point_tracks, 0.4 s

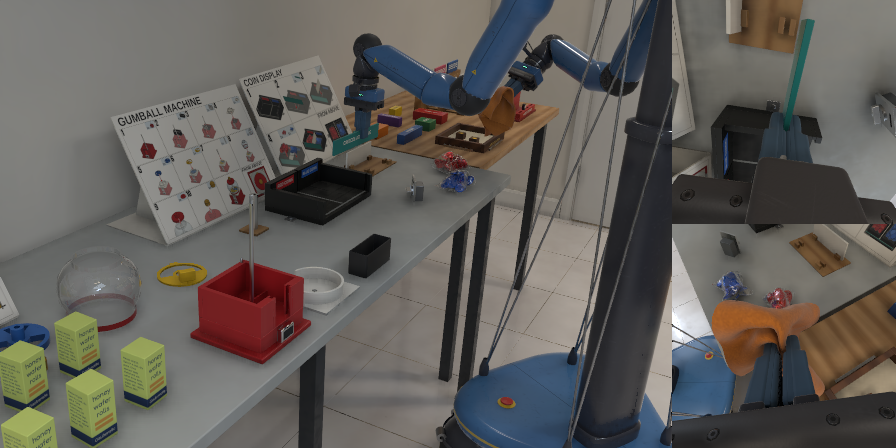R 492 -372 2294, -70 70 -16, -58 -42 69, 7. L 68 -241 2072, -6 92 38, 85 24 -46, 4. Base. Camera 1508, 4 -92 -39
0: (529.0, 69.4, 2.313)
1: (505.6, 98.0, 2.285)
2: (498.8, 95.1, 2.304)
10: (364.0, 87.5, 2.027)
11: (364.7, 133.0, 2.066)
12: (356.9, 131.3, 2.077)
base: (0.000, 0.000, 0.000)

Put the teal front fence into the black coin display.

0: (529.0, 69.3, 2.313)
1: (505.2, 97.8, 2.286)
2: (499.2, 95.2, 2.302)
10: (355.8, 96.6, 1.939)
11: (355.2, 143.7, 1.981)
12: (348.4, 142.0, 1.990)
